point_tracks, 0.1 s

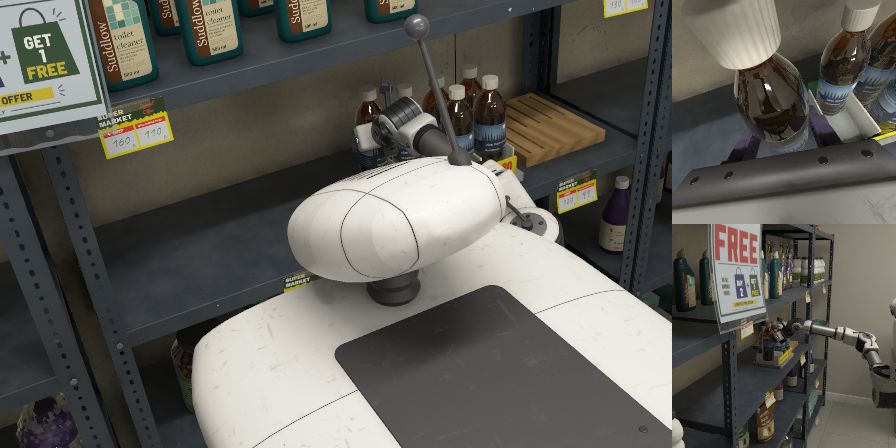R 74 -166 1568, -19 7 98, 95 -25 20, 60. Base. Camera 1881, -10 -84 -54
0: (386.0, 130.3, 1.450)
1: (352.6, 146.1, 1.560)
2: (389.5, 137.0, 1.576)
base: (0.000, 0.000, 0.000)

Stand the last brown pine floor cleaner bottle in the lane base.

0: (375.4, 123.4, 1.446)
1: (357.7, 135.0, 1.567)
2: (392.0, 131.2, 1.564)
